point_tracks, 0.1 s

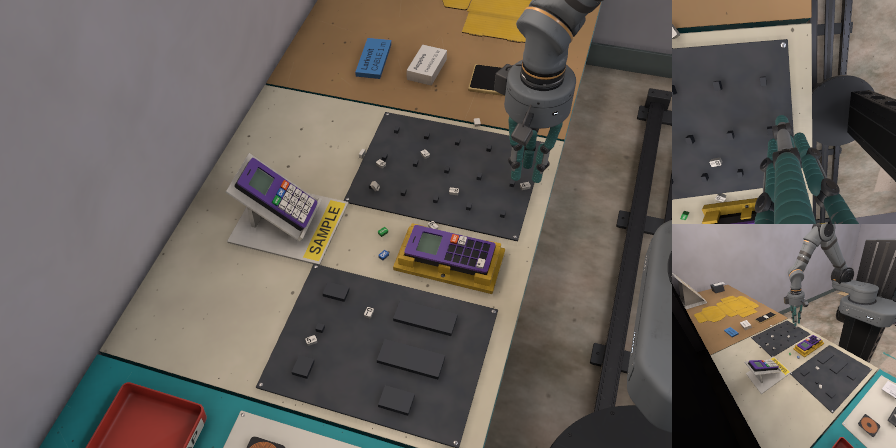R 319 -91 1374, 7 64 76, 95 -27 15, 24. Camera 1830, -7 -65 -76
0: (534.8, 114.9, 1.282)
1: (514.2, 171.8, 1.371)
2: (538.4, 164.9, 1.377)

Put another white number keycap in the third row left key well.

0: (537.2, 116.2, 1.283)
1: (515.7, 169.0, 1.377)
2: (540.6, 169.9, 1.373)
